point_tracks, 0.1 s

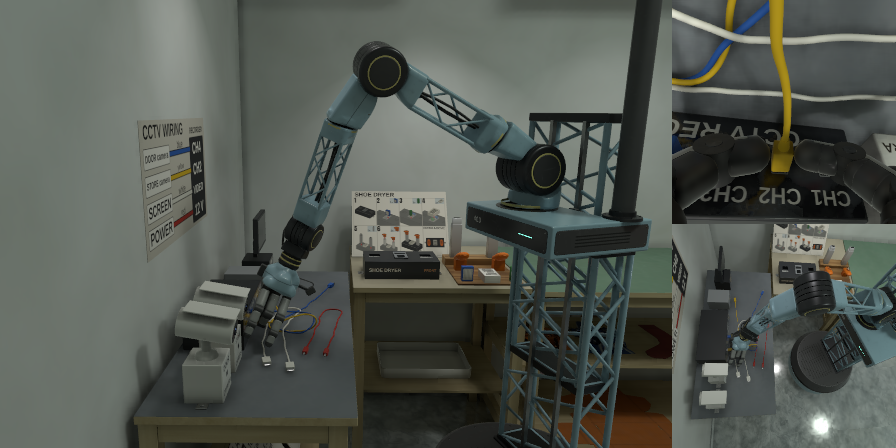R -209 268 1420, -45 89 8, 16 16 -97, 16, tips 0 -22 158, 30 95 176, 0 18 160, -30 95 176. Camera 611, 1 -98 -21
0: (277.6, 282.6, 1.410)
1: (258.3, 319.1, 1.437)
2: (258.4, 323.8, 1.402)
3: (0.000, -0.022, 0.158)
4: (0.030, 0.095, 0.176)
5: (0.000, 0.018, 0.160)
6: (-0.030, 0.095, 0.176)

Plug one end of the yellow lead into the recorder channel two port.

0: (278.3, 283.0, 1.413)
1: (258.8, 319.0, 1.443)
2: (258.9, 324.4, 1.401)
3: (0.000, -0.023, 0.158)
4: (0.030, 0.116, 0.163)
5: (0.000, 0.022, 0.160)
6: (-0.030, 0.115, 0.165)
